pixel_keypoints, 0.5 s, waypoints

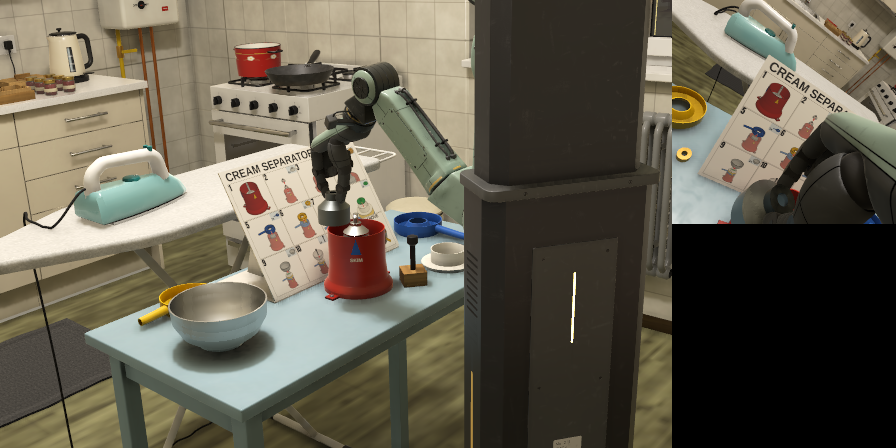R -6 -65 1704, 5 95 32, -59 -23 77, 14, tips 20 33 148, 21 78 150, 8 54 76, -13 51 67. Base. Camera 723, -5 -95 -32

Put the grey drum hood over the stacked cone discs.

R512347541518433544511431536t501511497i502489497m500500500r500499501 B500500500
